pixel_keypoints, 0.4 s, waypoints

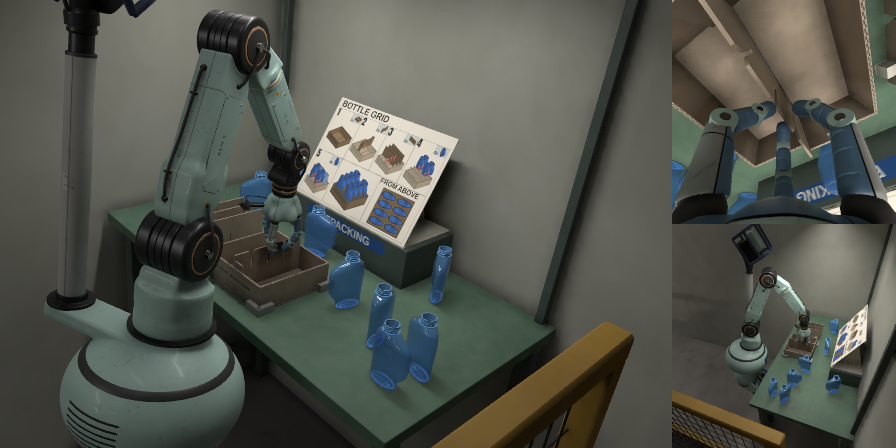R -145 54 1519, -15 86 49, 30 -43 85, 22, tips 0 -19 146, 17 10 147, -16 8 146. Base. Camera 805, 10 -90 -43

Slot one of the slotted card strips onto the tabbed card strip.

R446461496438532494445519499t500500500i500500500m498501501 B500499500
